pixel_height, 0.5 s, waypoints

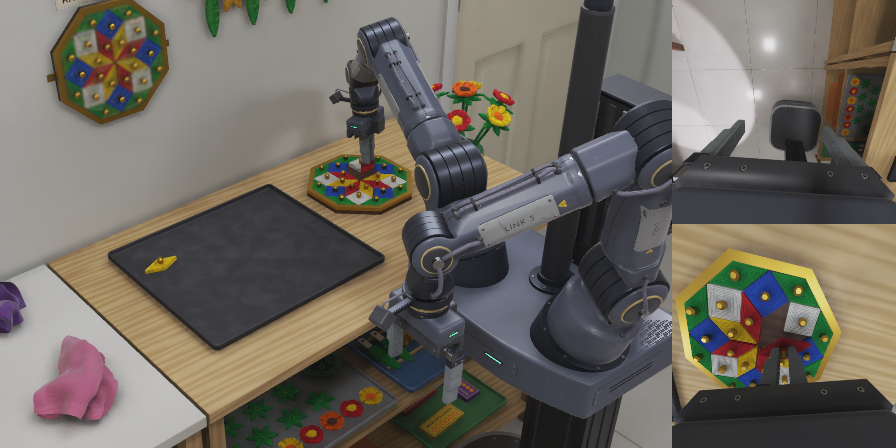R 83 1126 2011, 7 100 -5, 52 1 86, 11. L 127 909 993, 0 100 0, -59 0 81, 110. Base. Camera 1189, 0 55 83, 100 0 0

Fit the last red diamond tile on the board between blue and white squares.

R367162047501501499496 L421369280
